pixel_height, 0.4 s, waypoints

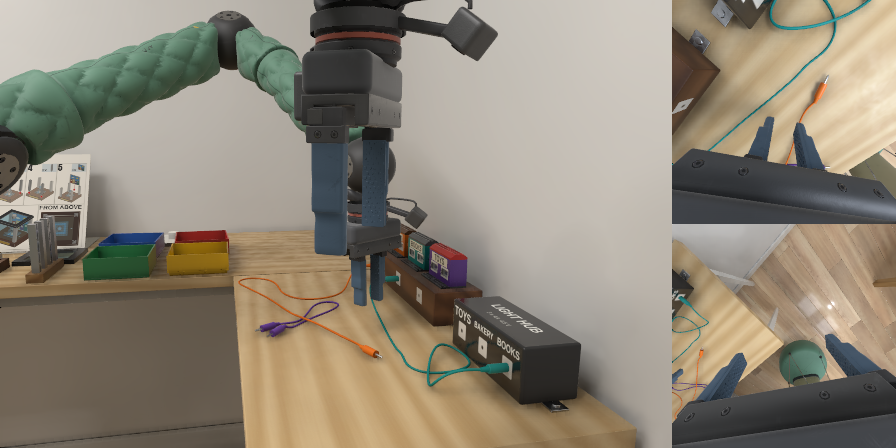R 15 67 402, 0 100 0, -31 0 -95, 110. L 54 254 819, 2 100 -1, -72 1 -69, 29. Base. Camera 325, 0 17 99, 100 0 0

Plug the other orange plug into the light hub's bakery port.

R354222258 L367316058499517500500 B500500500
